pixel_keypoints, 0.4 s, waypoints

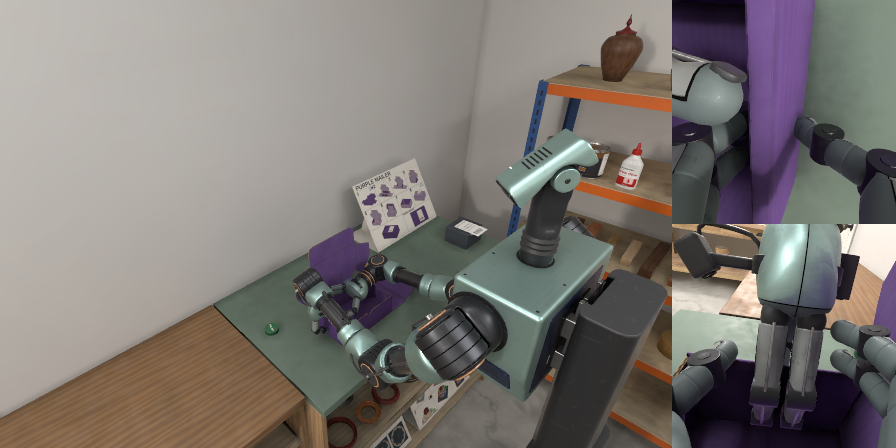R -15 274 1308, -70 52 -48, -71 -49 50, 66, tips 0 -42 146, 12 40 147, -12 41 147. L -22 336 1338, 25 71 66, -68 61 -40, 7, tips 0 14 143, 12 -10 145, -12 -10 145. Base. Camera 1008, -4 -86 -51

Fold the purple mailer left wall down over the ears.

R520595501505641500484615503t500500500i500500500m500501500 L482621500491654502494649499t500487495i500516492m500516492 B500500500
